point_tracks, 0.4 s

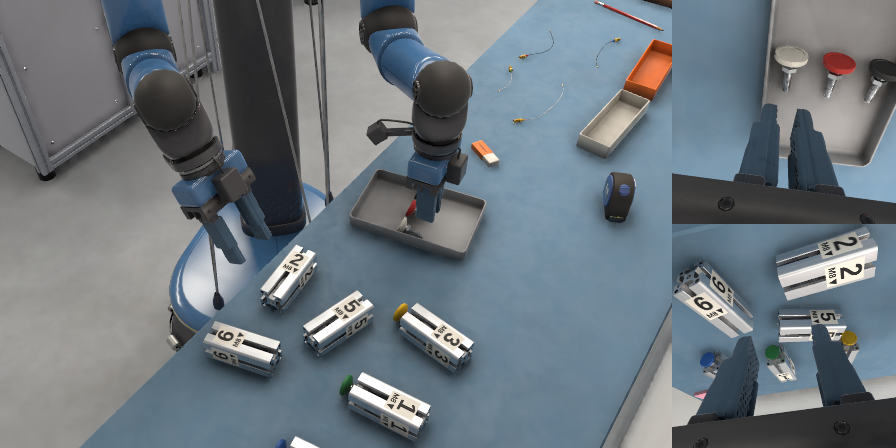R -122 26 985, 40 80 44, 59 -59 55, 44. L 144 -24 1113, 1 70 72, 45 -64 62, 14. Camera 870, 0 -69 -73
0: (204.3, 168.8, 0.932)
1: (230.6, 256.3, 0.967)
2: (261.5, 227.9, 1.002)
10: (434.5, 147.7, 1.027)
11: (431.7, 200.6, 1.124)
12: (423.5, 214.3, 1.103)

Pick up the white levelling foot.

0: (187.7, 179.8, 0.902)
1: (251.9, 252.5, 0.929)
2: (265.4, 217.2, 0.972)
10: (425.5, 155.6, 1.034)
11: (422.2, 206.2, 1.132)
12: (414.8, 220.3, 1.111)
